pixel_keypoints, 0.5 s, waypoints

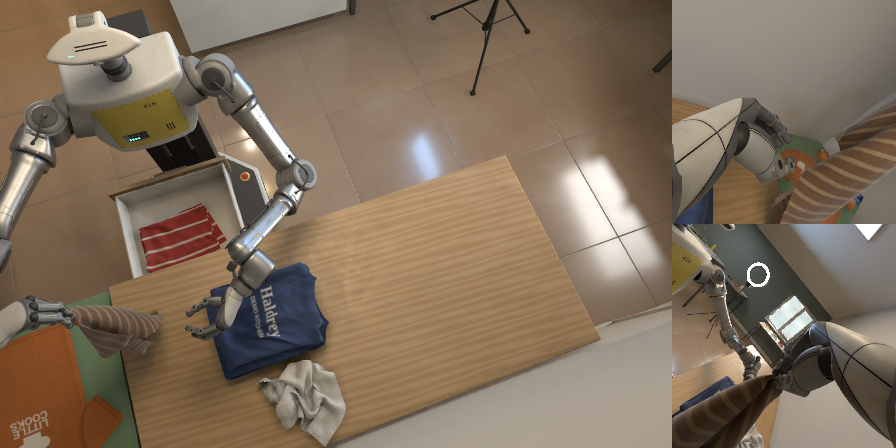R -584 196 1059, 54 18 82, 67 -68 -29, 0, tips 17 40 135, 24 52 135, 7 54 136, -12 51 131. L -391 261 1334, -96 23 15, -17 -93 32, 23, tips 16 -32 133, 25 -71 135, 6 -73 135, -12 -74 131. Base. Camera 2459, 0 -33 -94

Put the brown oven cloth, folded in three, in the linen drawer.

R169632500t503526489i497486494m499492496r500500500 L378652465334646461334676458t498505501i500497500m500499501r500500500 B500500500
